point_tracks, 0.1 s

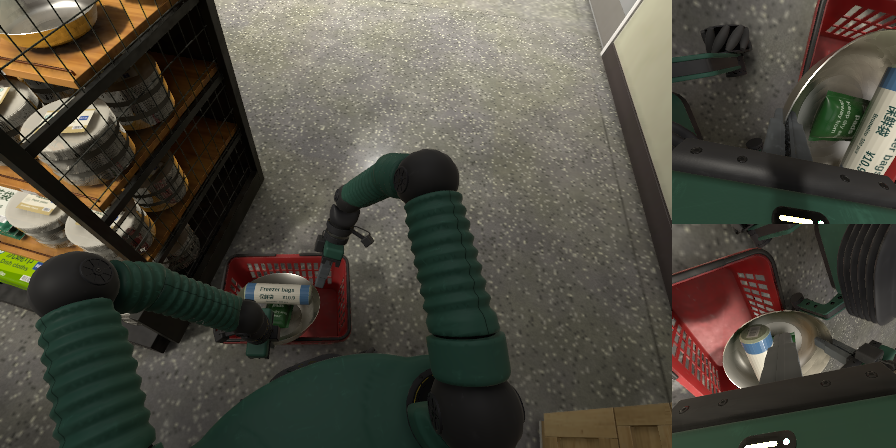R -44 160 901, -30 85 43, 0 45 -89, 0. L -182 326 897, 1 51 86, 2 -86 51, 3. Base. Head -20 57. Camera 1262, 0 -54 -84
0: (331.9, 245.3, 0.849)
1: (319.3, 278.9, 0.910)
2: (319.0, 283.3, 0.892)
10: (259.6, 332.2, 0.794)
11: (269.2, 337.5, 0.903)
12: (268.2, 346.1, 0.892)
base: (0.000, 0.000, 0.000)
head: (-0.350, 1.001)

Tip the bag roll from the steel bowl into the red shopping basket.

0: (323.5, 250.9, 0.872)
1: (311.6, 282.9, 0.934)
2: (311.2, 287.4, 0.916)
10: (259.4, 333.5, 0.792)
11: (269.4, 338.2, 0.901)
12: (268.5, 345.9, 0.891)
